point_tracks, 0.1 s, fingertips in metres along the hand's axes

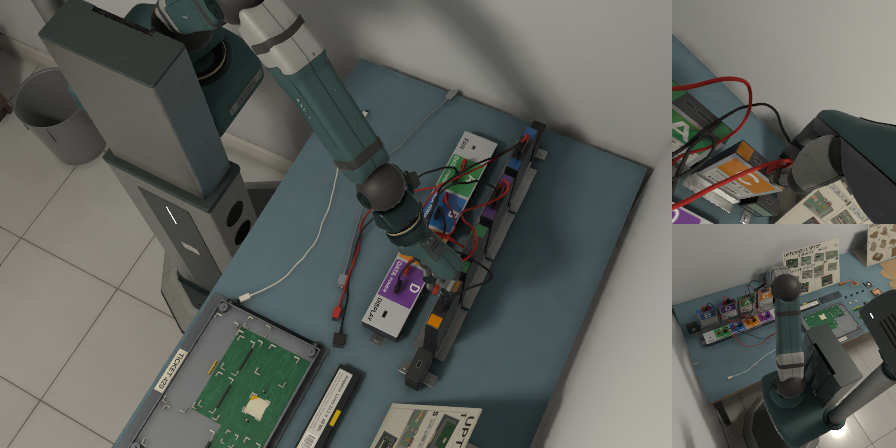R 173 106 1317, 2 58 81, 81 47 -36, 0, tips 12 38 125, 16 56 126, 7 45 63. Base. Camera 1431, -7 -44 -89
0: (442.6, 245.4, 1.220)
1: (431.0, 281.8, 1.321)
2: (441.0, 287.6, 1.314)
3 thumb: (0.012, 0.038, 0.125)
4 index: (0.016, 0.056, 0.126)
5 middle: (0.007, 0.045, 0.063)
base: (0.000, 0.000, 0.000)

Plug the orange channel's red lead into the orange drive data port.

0: (427.6, 240.8, 1.230)
1: (412.7, 281.0, 1.325)
2: (423.1, 286.1, 1.320)
3 thumb: (0.016, 0.052, 0.121)
4 index: (0.018, 0.043, 0.121)
